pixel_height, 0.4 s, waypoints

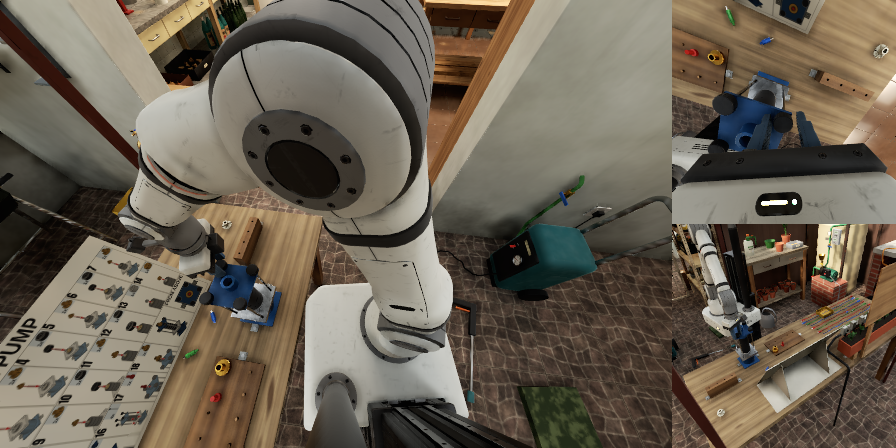R -285 520 200, 1 100 0, -29 0 96, 35. Base. Camera 788, 0 85 52, 100 0 0

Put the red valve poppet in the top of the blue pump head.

R212264291500499500500 B500500500
